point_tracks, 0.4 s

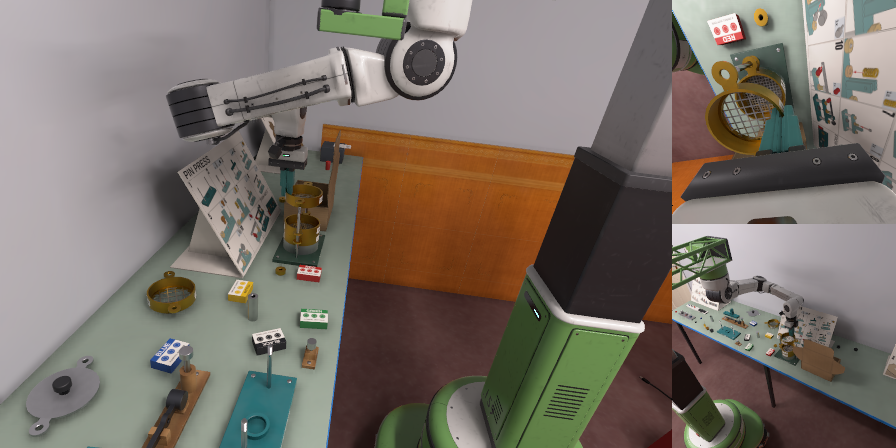R -135 -92 1078, -9 89 44, -99 -13 5, 4. Base. Camera 586, 10 -89 -44
0: (287.8, 147.0, 1.024)
1: (290.4, 190.2, 1.077)
2: (281.7, 189.1, 1.078)
base: (0.000, 0.000, 0.000)

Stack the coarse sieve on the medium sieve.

0: (287.4, 149.2, 1.027)
1: (289.4, 192.1, 1.080)
2: (282.1, 191.2, 1.081)
